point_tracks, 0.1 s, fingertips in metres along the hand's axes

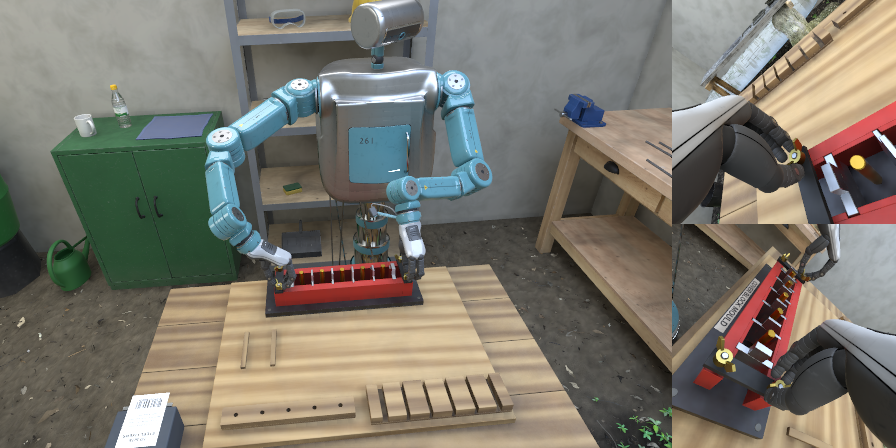R -149 153 1136, 2 83 56, 99 4 -10, 13, tips 15 31 125, 21 58 126, 4 60 126. L 197 131 1151, 3 83 56, -27 -53 80, 15, tips 16 -30 124, 21 -61 126, 4 -58 125. Base. Camera 1716, -3 -83 -56
0: (274.0, 244.2, 1.070)
1: (272.5, 280.2, 1.138)
2: (284.8, 280.9, 1.135)
3 thumb: (0.015, 0.031, 0.125)
4 index: (0.021, 0.058, 0.126)
5 middle: (0.004, 0.060, 0.126)
10: (411.5, 235.6, 1.084)
11: (405.7, 267.9, 1.165)
12: (411.1, 276.0, 1.137)
13 thumb: (0.016, -0.030, 0.124)
14 index: (0.021, -0.061, 0.126)
15 middle: (0.004, -0.058, 0.125)
base: (0.000, 0.000, 0.000)

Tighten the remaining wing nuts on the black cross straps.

0: (273.6, 244.4, 1.070)
1: (272.4, 280.4, 1.138)
2: (284.2, 281.1, 1.135)
3 thumb: (0.015, 0.029, 0.124)
4 index: (0.021, 0.053, 0.126)
5 middle: (0.004, 0.059, 0.125)
10: (411.3, 235.6, 1.084)
11: (406.3, 268.4, 1.163)
12: (410.1, 275.3, 1.140)
13 thumb: (0.015, -0.034, 0.124)
15 middle: (0.004, -0.053, 0.125)
